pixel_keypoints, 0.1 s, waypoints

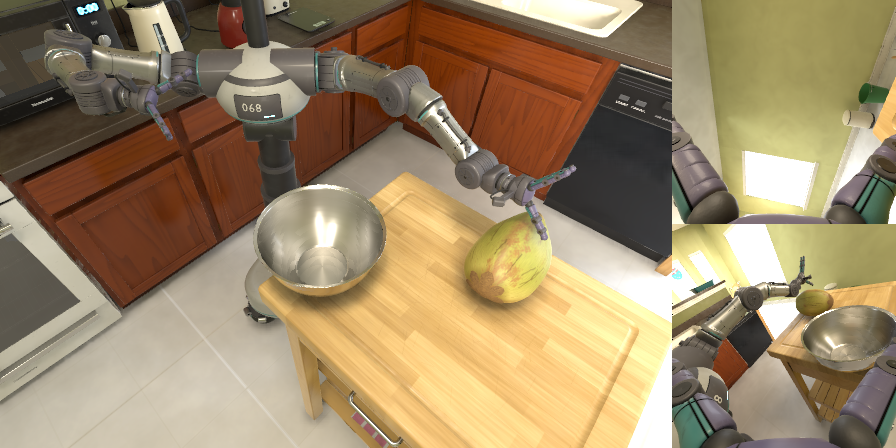R -274 -220 699, 99 11 -2, -11 91 -40, 83, tips 0 -73 78, 8 72 81, -8 72 81. L 377 -23 638, 61 48 -63, 11 73 67, 83, tips 0 73 78, 8 -73 80, -8 -73 80. Camera 1621, -1 -65 -76

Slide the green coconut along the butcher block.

R285308501t500500500i500500499m500500499 L661446522714522522731453525t500500500i500500500m500500500
